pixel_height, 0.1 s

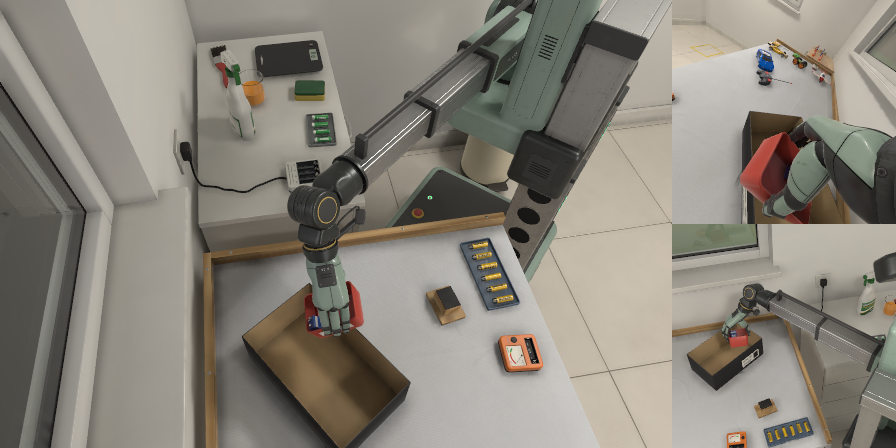R 2 919 462, 6 99 11, 14 10 -98, 79, tips 15 2 125, 21 97 126, 4 96 125, -12 95 121. Camera 1129, 0 81 58, 100 0 0

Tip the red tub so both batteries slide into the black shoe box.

R336310210500516482485t502543494i500481502m500487500r500493501
